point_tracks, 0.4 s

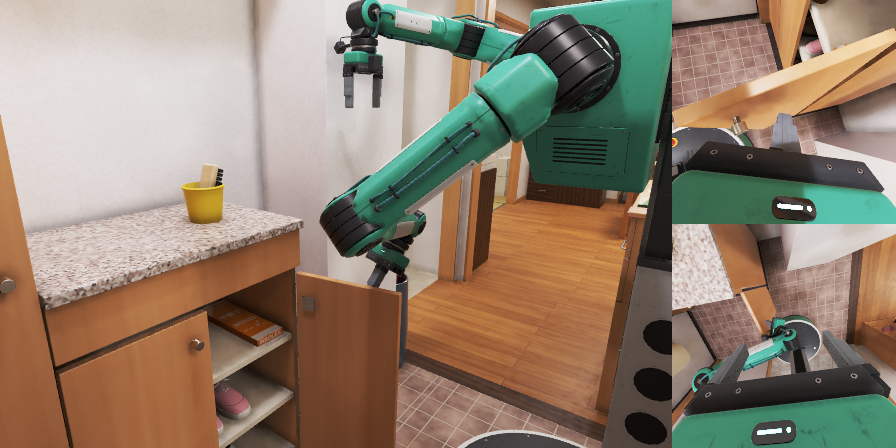R 71 -313 1112, 0 96 27, 62 -21 75, 110. L 84 172 1093, -49 87 -6, -48 -21 85, 0. Camera 614, 0 -96 -27
0: (362.9, 52.6, 1.079)
1: (347.2, 102.2, 1.063)
2: (376.1, 102.1, 1.160)
10: (390.8, 249.5, 1.100)
11: (365.9, 289.3, 1.102)
12: (370.2, 292.0, 1.085)

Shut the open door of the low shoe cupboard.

10: (389.6, 250.2, 1.095)
11: (364.6, 290.1, 1.096)
12: (368.9, 292.9, 1.079)
